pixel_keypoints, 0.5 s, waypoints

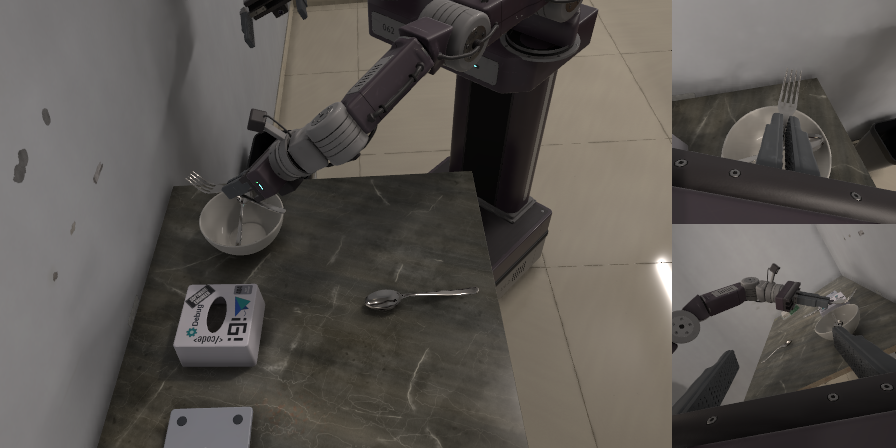R -120 -393 1154, 14 77 -62, -88 38 27, 110. L -173 -61 981, -67 24 71, 44 -63 63, 6. Camera 802, -8 -67 -74

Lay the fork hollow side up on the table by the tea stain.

R435157500467180500412226500 L546483420488525407485538407
